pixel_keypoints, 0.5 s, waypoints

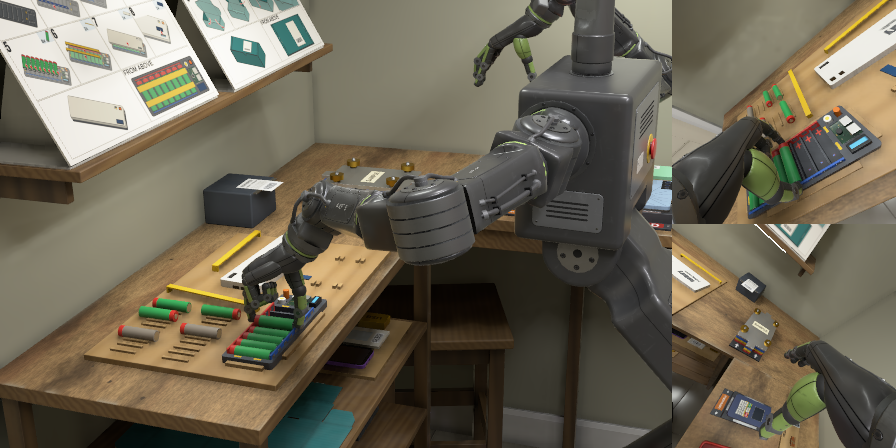R 345 -286 2049, 3 94 35, -90 -12 41, 96, tips 15 -12 123, 21 106 124, 4 106 125, -13 107 122, -28 104 102. L -95 144 1576, 3 94 35, 94 9 -34, 42, tips 15 -8 124, 15 -85 125, 7 -45 62, -10 -42 56, -22 -42 51. Base. Camera 721, -3 -94 -35

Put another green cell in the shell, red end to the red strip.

R670199500 L432524499456634499416627500t500504500i500495500m500501507r500501504l500501503
